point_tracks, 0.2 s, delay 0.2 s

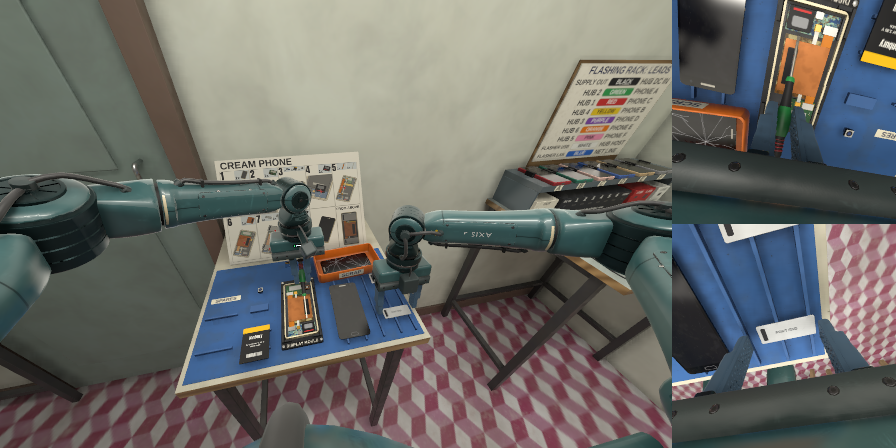R 139 186 517, 3 88 47, 98 -12 16, 72. L -81 126 535, 3 87 49, -98 12 -16, 15. Base. Camera 482, 0 -82 -58
0: (401.0, 261.8, 0.461)
1: (376.4, 307.0, 0.510)
2: (413.7, 299.9, 0.525)
10: (295.5, 233.1, 0.477)
11: (293.7, 277.0, 0.532)
12: (308.5, 274.7, 0.538)
base: (0.000, 0.000, 0.000)

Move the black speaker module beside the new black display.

0: (377.3, 270.6, 0.421)
1: (352.3, 316.2, 0.476)
2: (393.0, 308.3, 0.491)
10: (295.5, 233.1, 0.477)
11: (296.9, 276.5, 0.534)
12: (305.3, 275.2, 0.537)
